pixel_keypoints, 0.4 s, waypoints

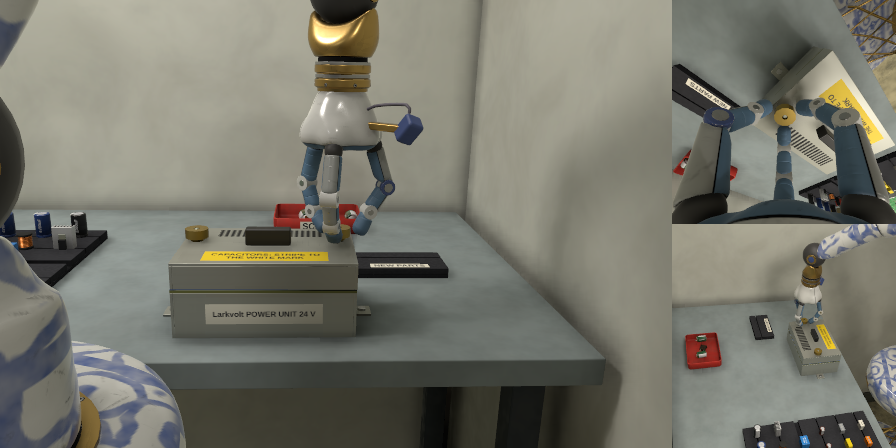R 4 1 655, -2 96 27, -95 6 -30, 32, tips 0 -24 146, 20 12 146, -21 12 146. Base. Camera 274, 2 -96 -26

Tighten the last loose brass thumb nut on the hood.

R505340500520498498485502503t500505500i496497500m504498500 B500500500
